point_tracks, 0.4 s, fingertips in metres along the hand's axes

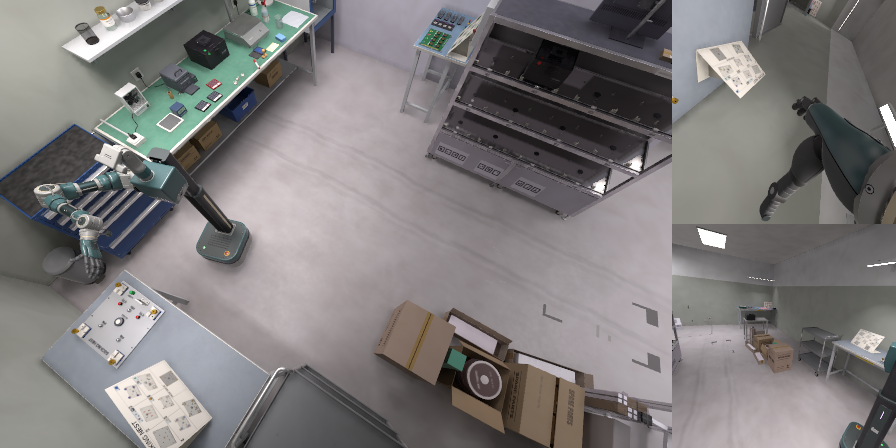R -1149 213 1249, -48 87 -15, 87 45 -19, 96, tips 13 -34 109, 21 128 108, 4 125 110, -12 123 109, -31 119 90. Base. Camera 2585, 1 -42 -91
0: (98.0, 246.7, 1.268)
1: (73.1, 263.8, 1.261)
2: (90.9, 276.1, 1.238)
3 thumb: (0.013, -0.034, 0.109)
4 index: (0.021, 0.128, 0.108)
5 middle: (0.004, 0.125, 0.110)
6 ring: (-0.012, 0.123, 0.109)
7 little: (-0.031, 0.119, 0.090)
base: (0.000, 0.000, 0.000)

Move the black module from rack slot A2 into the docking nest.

0: (97.7, 247.3, 1.268)
1: (72.8, 264.5, 1.261)
2: (90.6, 276.7, 1.238)
3 thumb: (0.015, -0.036, 0.107)
4 index: (0.021, 0.130, 0.106)
5 middle: (0.004, 0.130, 0.108)
6 ring: (-0.012, 0.131, 0.105)
7 little: (-0.030, 0.125, 0.083)
base: (-0.011, 0.003, 0.000)
